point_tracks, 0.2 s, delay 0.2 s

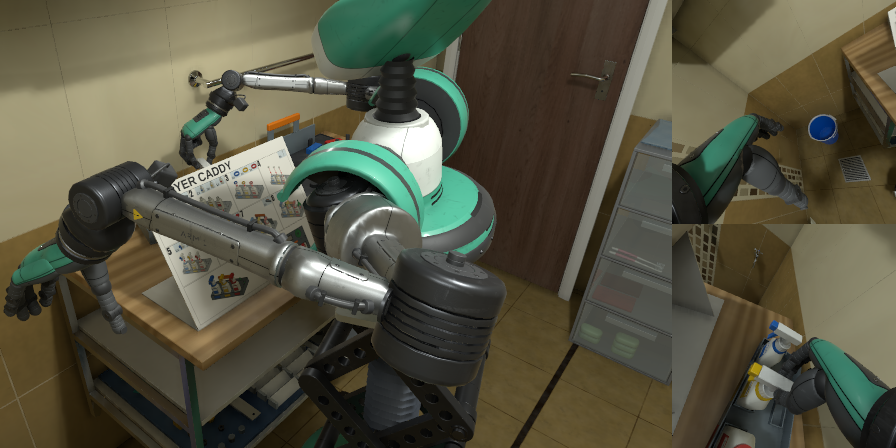R -344 -157 1424, -3 86 51, -88 23 -42, 18, tips 11 27 125, 17 59 126, 4 61 125, -10 43 56, -22 42 51. L -317 109 687, -4 86 51, 94 21 -28, 96, tips 15 12 123, 21 -106 124, 4 -106 125, -12 -107 122, -28 -104 102. Base. Camera 797, 4 -85 -52
0: (195.6, 116.8, 1.362)
1: (207.7, 160.4, 1.432)
2: (193.1, 163.1, 1.416)
3: (0.011, 0.027, 0.125)
4: (0.017, 0.059, 0.126)
5: (0.004, 0.061, 0.125)
6: (-0.010, 0.043, 0.056)
7: (-0.022, 0.042, 0.051)
10: (56.1, 228.9, 0.626)
11: (116.7, 323.8, 0.671)
12: (40.6, 300.2, 0.704)
13: (0.015, 0.012, 0.123)
14: (0.021, -0.106, 0.124)
15: (0.004, -0.106, 0.125)
16: (-0.012, -0.107, 0.122)
17: (-0.028, -0.104, 0.102)
base: (0.000, 0.000, 0.000)

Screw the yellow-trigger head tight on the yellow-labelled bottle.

0: (198.5, 106.1, 1.356)
1: (213.8, 150.1, 1.428)
2: (192.4, 153.3, 1.407)
3: (0.013, 0.019, 0.124)
4: (0.019, 0.072, 0.126)
5: (0.005, 0.074, 0.125)
6: (-0.010, 0.042, 0.060)
7: (-0.022, 0.041, 0.054)
10: (56.2, 228.9, 0.626)
11: (116.8, 323.8, 0.671)
12: (40.7, 300.2, 0.704)
